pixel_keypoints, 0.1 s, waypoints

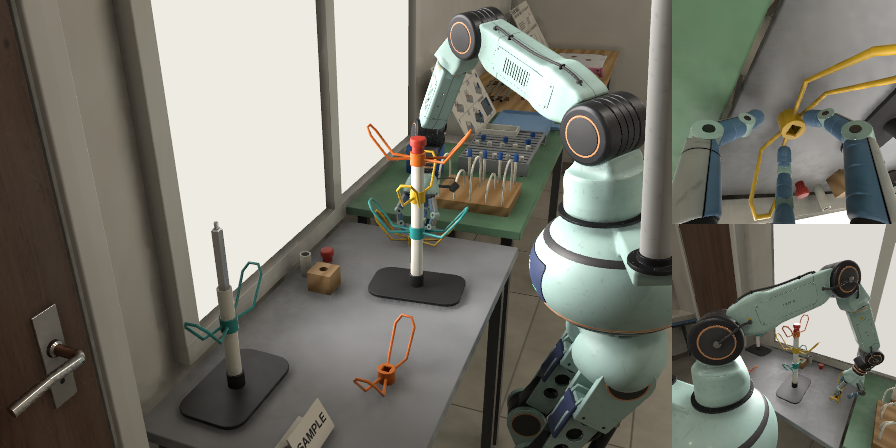R 219 9 1813, -8 98 16, -38 12 -92, 52, tips 0 -34 147, 29 17 147, -29 17 147. Base. Camera 830, -4 -90 -43

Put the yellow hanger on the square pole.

R584447501583511499577515503t500500500i500500500m500500500 B500500500
